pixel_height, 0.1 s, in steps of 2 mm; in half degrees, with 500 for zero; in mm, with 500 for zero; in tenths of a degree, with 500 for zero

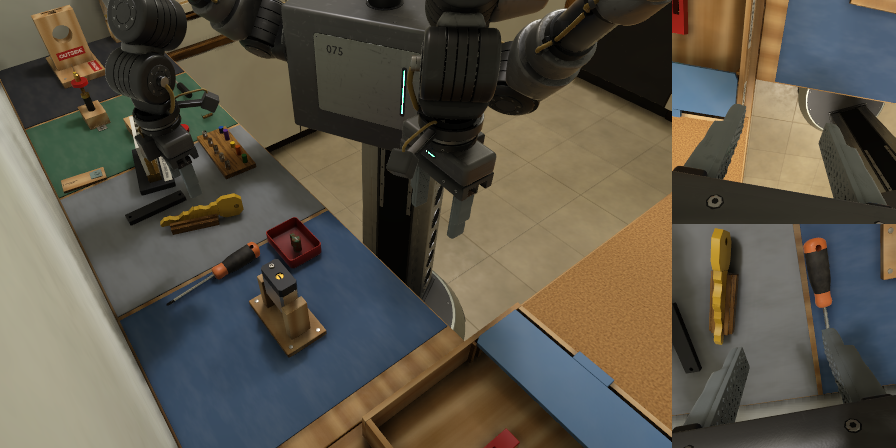R -291 582 678, 4 100 3, 62 0 -79, 60. L 111 474 472, 0 100 0, -54 0 84, 60. Base. Camera 1689, -3 72 69, 100 4 0

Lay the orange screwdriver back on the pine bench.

R167159563501500500500 L436211608500500500500 B500500500
